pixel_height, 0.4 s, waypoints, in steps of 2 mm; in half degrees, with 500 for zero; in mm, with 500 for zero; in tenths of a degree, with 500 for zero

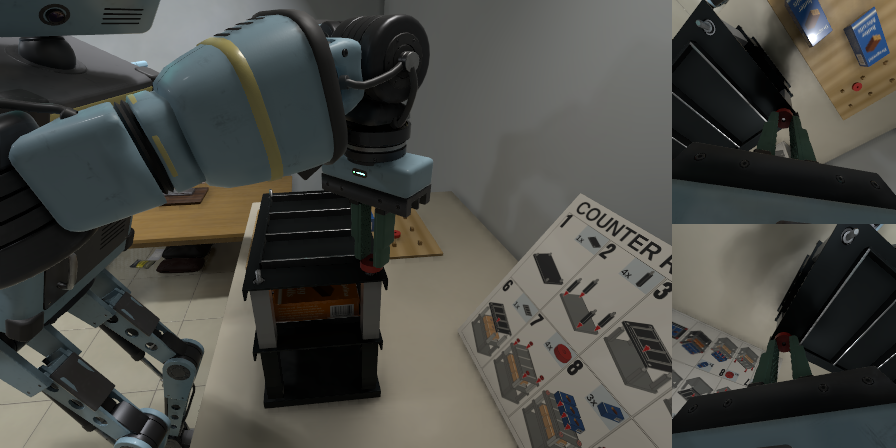R 38 234 354, 1 100 1, -75 0 67, 17. L 14 234 596, 0 100 0, 71 -1 70, 17. Base. Camera 1307, -1 48 88, 100 2 0

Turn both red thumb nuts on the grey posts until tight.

R372250537500486500499 L346176537500486500500 B501500500
